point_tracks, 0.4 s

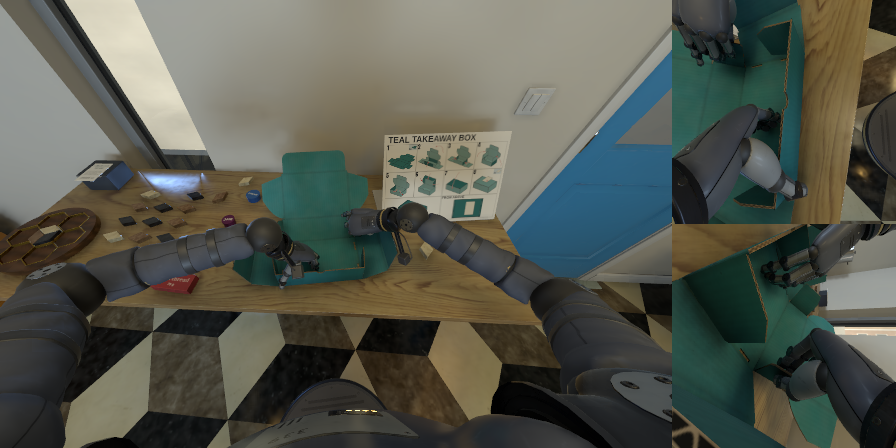R 66 13 723, -8 3 100, -99 8 -8, 0, tips 15 37 124, 22 49 125, 4 50 125, -13 49 122, -29 88 110. L -106 150 641, -22 76 61, -73 29 -62, 96, tips 16 8 123, 21 -106 124, 4 -106 125, -12 -107 122, -28 -104 102. Base. Head -6 49. Camera 615, 0 -66 -75
0: (362.8, 226.7, 0.603)
1: (358.4, 226.9, 0.724)
2: (352.3, 227.4, 0.722)
3: (0.015, 0.037, 0.124)
4: (0.022, 0.049, 0.125)
5: (0.004, 0.050, 0.125)
6: (-0.013, 0.049, 0.122)
7: (-0.029, 0.088, 0.110)
10: (303.6, 246.0, 0.568)
11: (280.3, 284.7, 0.605)
12: (314.0, 267.0, 0.677)
13: (0.016, 0.008, 0.123)
14: (0.021, -0.106, 0.124)
15: (0.004, -0.106, 0.125)
16: (-0.012, -0.107, 0.122)
17: (-0.028, -0.104, 0.102)
base: (0.000, 0.000, 0.000)
head: (-0.108, 0.857)

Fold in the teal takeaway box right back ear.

0: (363.9, 236.3, 0.605)
1: (358.8, 231.6, 0.725)
2: (352.7, 232.1, 0.723)
3: (0.020, 0.069, 0.108)
4: (0.019, 0.034, 0.117)
5: (0.005, 0.043, 0.121)
6: (-0.010, 0.037, 0.115)
7: (-0.028, 0.088, 0.110)
10: (304.7, 248.6, 0.583)
11: (279.7, 287.0, 0.612)
12: (312.8, 270.9, 0.689)
15: (0.003, -0.120, 0.123)
17: (-0.028, -0.105, 0.102)
